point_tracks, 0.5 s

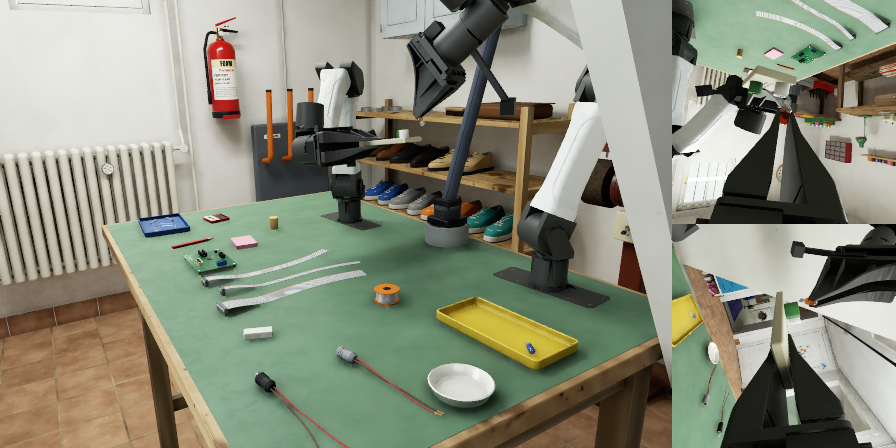R 84 -154 951, 63 6 -77, -9 -98 -15, 8. L 145 -192 859, -62 53 57, -57 19 -80, 9. Camera 372, -3 -96 -27
0: (338.9, 145.2, 1.043)
1: (380.0, 148.9, 0.953)
2: (378.9, 133.9, 0.949)
10: (474.7, 60.4, 0.791)
11: (416.2, 111.0, 0.848)
12: (423.5, 110.8, 0.871)

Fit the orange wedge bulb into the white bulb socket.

0: (342.6, 146.1, 1.045)
1: (383.9, 144.3, 0.953)
2: (382.6, 133.7, 0.950)
10: (468.1, 59.1, 0.802)
11: (406.5, 99.6, 0.868)
12: (413.5, 100.4, 0.886)
